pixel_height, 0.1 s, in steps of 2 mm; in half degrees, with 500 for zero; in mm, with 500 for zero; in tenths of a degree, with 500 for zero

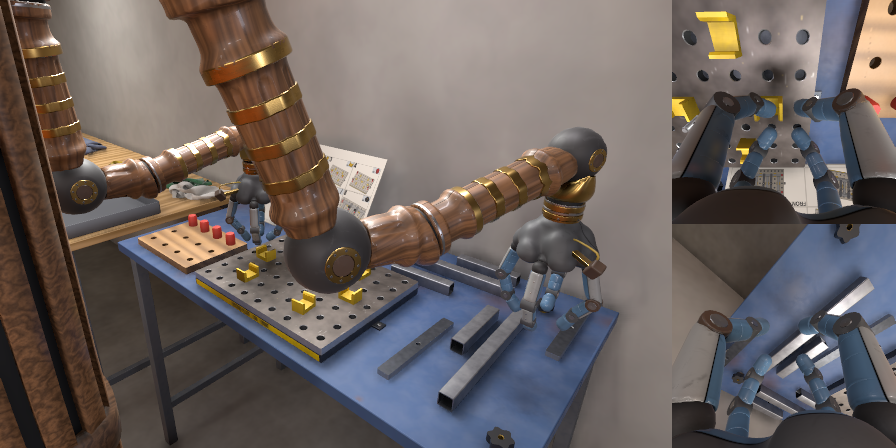R 364 449 665, 0 100 0, -74 0 67, 59, tips 0 -40 179, 39 0 179, 0 40 179, -40 0 179. L -203 510 1102, 0 100 0, -100 0 -4, 39, tips 0 31 176, 28 0 175, 0 -28 175, -29 0 175. Base. Camera 1454, 0 39 92, 100 -1 0

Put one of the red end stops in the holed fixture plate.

R538310502500500500501t500500500i500500500m500500500r500500500 L248228475500500500508t500505503i509500504m500491504r492500504 B500500500
